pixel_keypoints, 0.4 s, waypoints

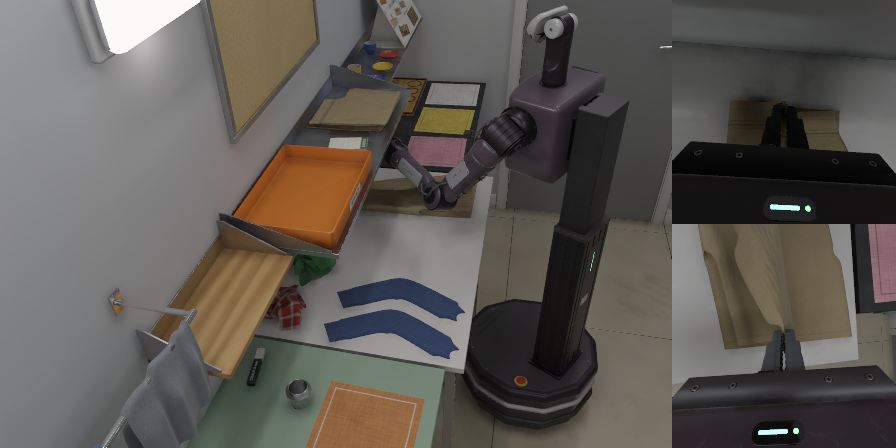R 496 -193 2189, -28 58 77, 28 -72 64, 3. L 73 -175 2304, -48 59 65, 29 -59 75, 6. Base. Camera 1324, -8 -80 -59

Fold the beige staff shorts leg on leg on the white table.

R647390493632424495632421492 L533402497518428499516436495 B500500500
